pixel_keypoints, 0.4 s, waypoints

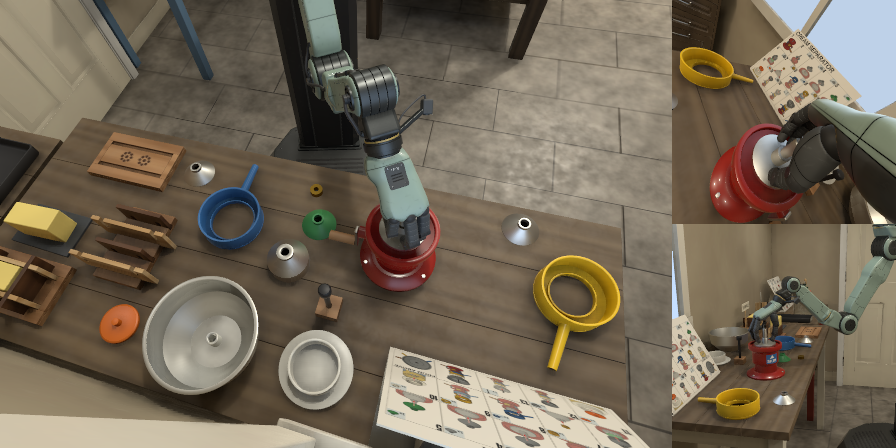R 132 -2 765, 8 50 86, 31 81 -50, 46, tips 20 23 149, 31 88 150, 8 88 149, -14 49 80. Base. Camera 847, -6 -46 -88

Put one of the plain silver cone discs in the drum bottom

R572434473560468479575513474t500500500i500500500m500500500r500500500 B500500500
